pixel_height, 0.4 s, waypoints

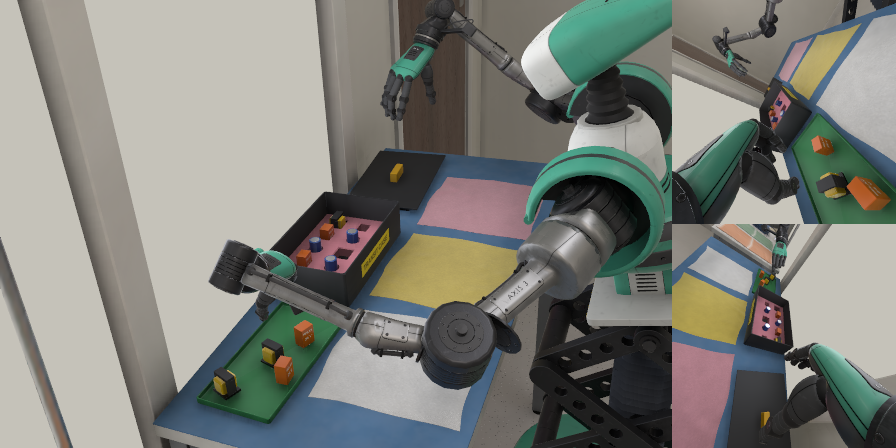R 129 627 1628, 0 100 0, -74 0 -68, 96, tips 15 -12 123, 21 106 124, 4 106 125, -13 107 122, -28 104 102. L -165 736 1054, -21 92 33, -54 17 -83, 26, tips 15 -19 124, 15 -75 125, 6 -43 74, -10 -40 66, -22 -39 60. Base. Camera 849, -4 49 87, 100 8 0

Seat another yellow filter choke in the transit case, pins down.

R414106222 L268326084499512503499t501500500m500500500r500500500l501501500 B500500500
